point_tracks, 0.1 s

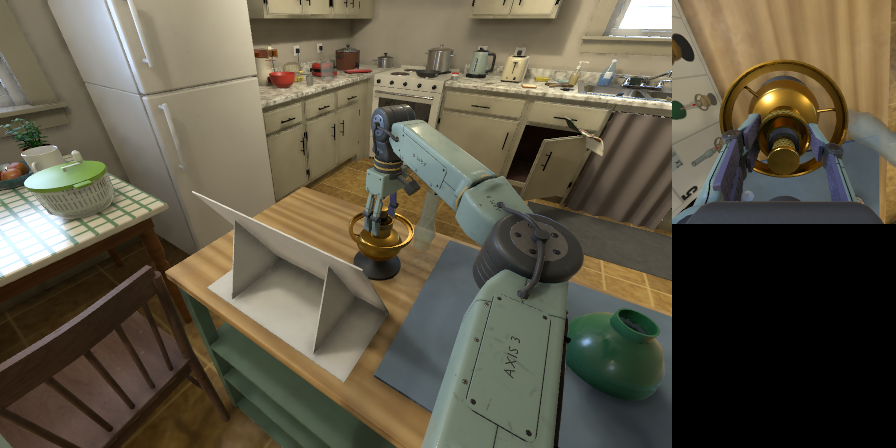R 116 -6 733, 0 82 58, 76 -38 53, 57. Base. Head 29 35. Camera 1365, 0 -81 -58
0: (385.5, 177.9, 0.663)
1: (370.0, 226.4, 0.712)
2: (390.6, 215.1, 0.753)
base: (0.000, 0.000, 0.000)
head: (0.499, 0.619)

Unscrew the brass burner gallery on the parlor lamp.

0: (385.4, 177.9, 0.664)
1: (371.8, 225.6, 0.716)
2: (388.9, 215.7, 0.752)
